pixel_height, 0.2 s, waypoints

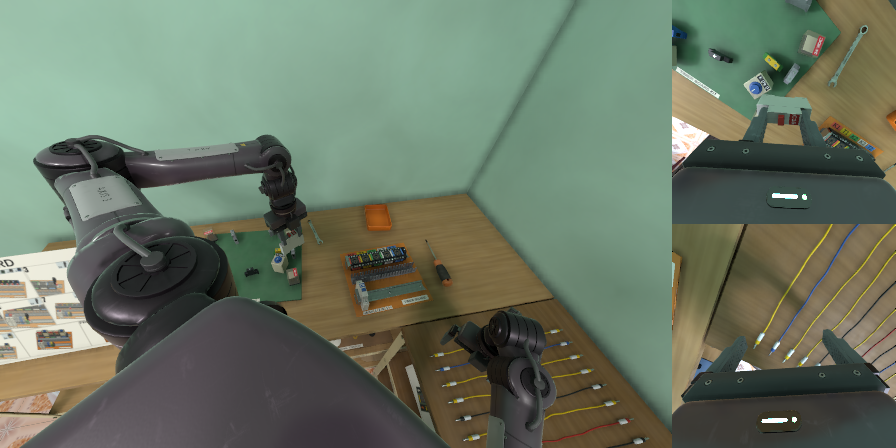R 335 655 126, 0 100 0, 73 0 -68, 110. L -141 551 439, 0 100 1, 76 0 65, 44. Base. Head 43 48. Camera 714, 0 75 67, 100 0 0

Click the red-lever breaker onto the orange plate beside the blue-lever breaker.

R466357059500500500500 L317247164499458500490 B500500500 E499500
